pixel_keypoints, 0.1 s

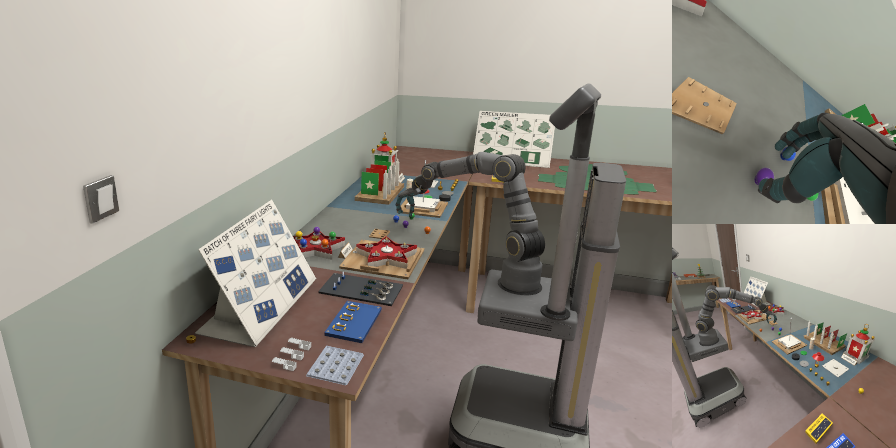R 279 -47 2258, 0 93 37, -72 -25 65, 36, tips 13 15 105, 20 64 106, 5 64 105. Base. Camera 1640, -1 -93 -37

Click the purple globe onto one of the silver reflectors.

R570437508576482506562476510t500499500i501501500m500500500 B500500500
